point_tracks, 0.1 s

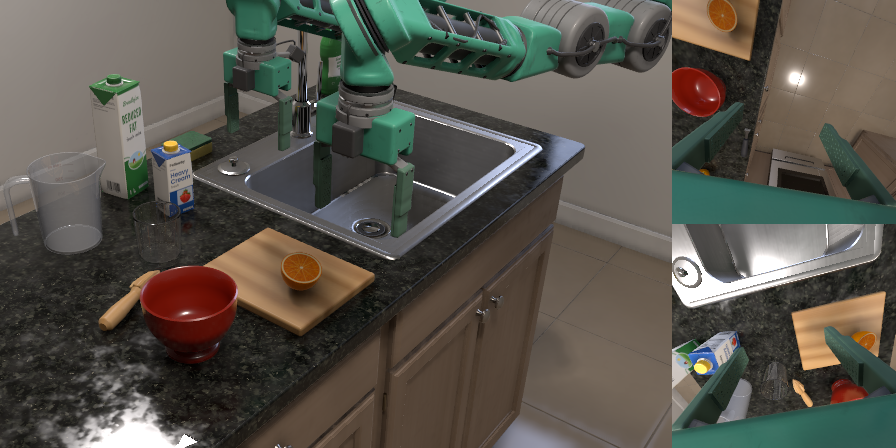R -134 -157 1480, -3 86 51, 81 32 -49, 104. L 30 -17 1070, -3 86 51, 81 32 -49, 104. Base. Camera 1730, 3 -86 -51
0: (256.2, 65.9, 1.419)
1: (230.2, 122.8, 1.510)
2: (285.3, 142.0, 1.449)
10: (363.6, 121.0, 1.009)
11: (401.2, 225.4, 1.039)
12: (319.2, 194.6, 1.100)
base: (0.000, 0.000, 0.000)

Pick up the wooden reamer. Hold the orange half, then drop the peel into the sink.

0: (255.8, 66.0, 1.417)
1: (229.8, 123.0, 1.508)
2: (284.9, 142.1, 1.448)
10: (363.4, 120.7, 1.007)
11: (401.0, 225.4, 1.037)
12: (318.8, 194.5, 1.098)
base: (0.016, -0.001, 0.075)
